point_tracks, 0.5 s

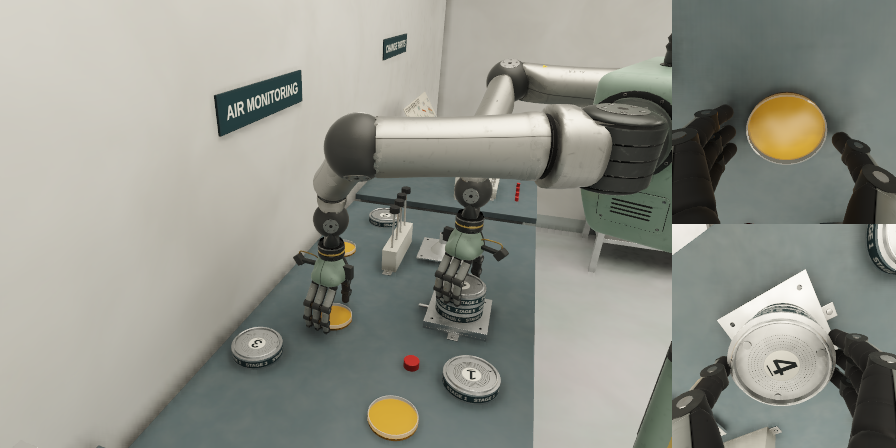R 288 142 1073, 1 91 42, -70 30 -64, 106, tips 0 -65 145, 23 54 147, 0 59 147, -23 54 147. L -9 201 1095, 1 90 43, 52 -37 77, 104, tips 0 62 145, 23 -60 147, 0 -60 147, -23 -60 147. Base. Camera 681, -1 -90 -43
0: (466.3, 238.0, 1.023)
1: (474.7, 274.6, 1.114)
2: (445.5, 296.0, 1.033)
3: (0.000, -0.065, 0.145)
4: (0.023, 0.054, 0.147)
5: (0.000, 0.059, 0.147)
6: (-0.023, 0.054, 0.147)
10: (330.6, 264.4, 1.043)
11: (344.6, 296.0, 1.142)
12: (316.5, 322.9, 1.047)
13: (0.000, 0.062, 0.145)
14: (0.023, -0.060, 0.147)
15: (0.000, -0.060, 0.147)
16: (-0.023, -0.060, 0.147)
base: (0.000, 0.000, 0.000)

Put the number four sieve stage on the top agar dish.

0: (467.4, 229.7, 1.014)
1: (477.7, 265.9, 1.110)
2: (444.2, 289.8, 1.018)
3: (0.000, -0.074, 0.145)
4: (0.023, 0.069, 0.147)
5: (0.000, 0.070, 0.147)
6: (-0.023, 0.069, 0.147)
10: (331.2, 267.9, 1.047)
11: (341.2, 302.5, 1.133)
12: (320.6, 322.2, 1.064)
13: (0.000, 0.050, 0.145)
14: (0.023, -0.039, 0.147)
15: (0.000, -0.038, 0.147)
16: (-0.023, -0.038, 0.147)
